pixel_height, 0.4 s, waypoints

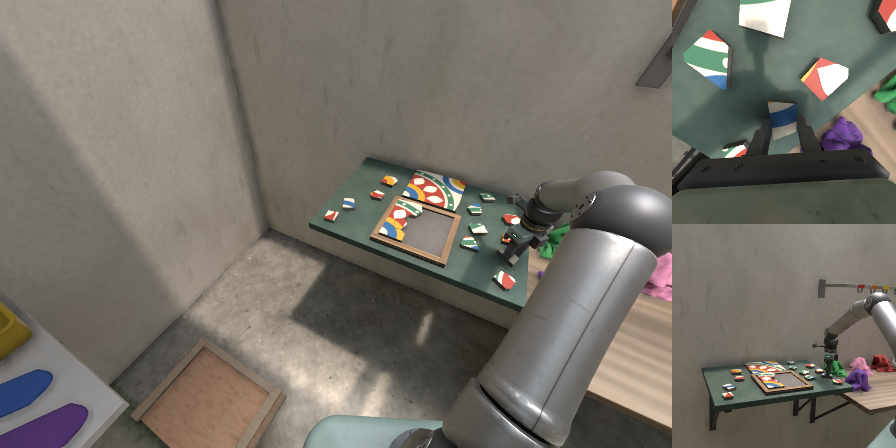R 527 639 525, 0 100 0, 93 0 36, 36. Camera 664, 0 70 72, 100 0 0

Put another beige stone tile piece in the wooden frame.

R511244059500516500494
